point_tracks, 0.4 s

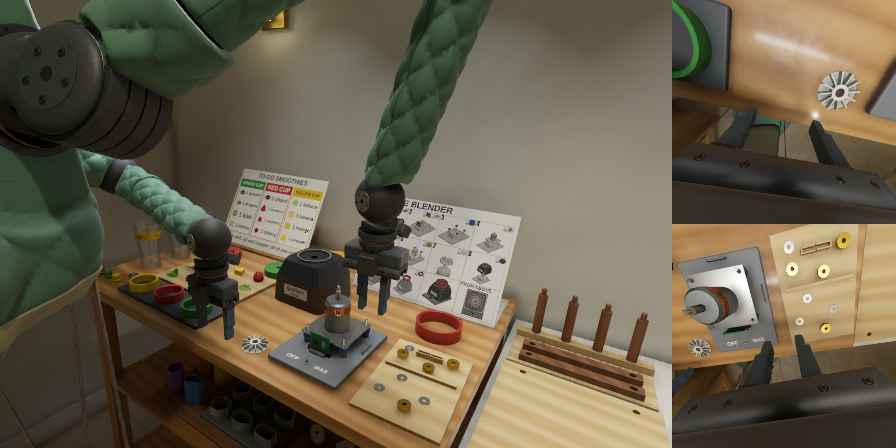R 70 155 745, -4 96 29, 86 18 -47, 31. L -268 230 868, -3 96 28, 84 17 -51, 74. Base. Camera 524, 3 -96 -28
0: (375.5, 244.8, 0.710)
1: (359.5, 300.2, 0.757)
2: (383.5, 307.5, 0.733)
10: (211.4, 276.8, 0.834)
11: (229.5, 333.0, 0.844)
12: (200.5, 320.0, 0.892)
base: (0.000, 0.000, 0.000)

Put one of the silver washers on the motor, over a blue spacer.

0: (384.0, 291.5, 0.701)
1: (367.1, 344.9, 0.747)
2: (392.0, 353.4, 0.724)
10: (211.5, 276.8, 0.834)
11: (229.7, 333.0, 0.844)
12: (200.6, 320.0, 0.892)
